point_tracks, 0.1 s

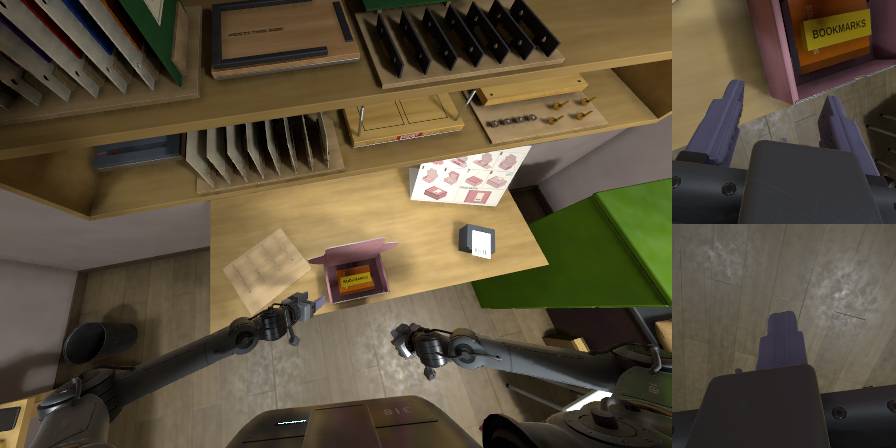R 205 381 770, -19 29 94, 82 -48 32, 0. L -80 266 802, 45 -4 89, 89 6 -44, 62. Base. Head -5 69. Camera 1007, 0 -36 -93
0: (412.9, 340.8, 0.657)
1: (392.6, 335.7, 0.767)
2: (396.9, 332.0, 0.773)
10: (292.0, 310.4, 0.695)
11: (322.6, 299.7, 0.784)
12: (303.2, 295.0, 0.821)
base: (0.000, 0.000, 0.000)
head: (-0.087, 1.200)

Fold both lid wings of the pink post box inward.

0: (412.7, 340.7, 0.658)
1: (392.5, 335.7, 0.767)
2: (396.8, 332.0, 0.773)
10: (284.1, 299.1, 0.700)
11: (317.8, 290.7, 0.779)
12: (300.0, 284.7, 0.823)
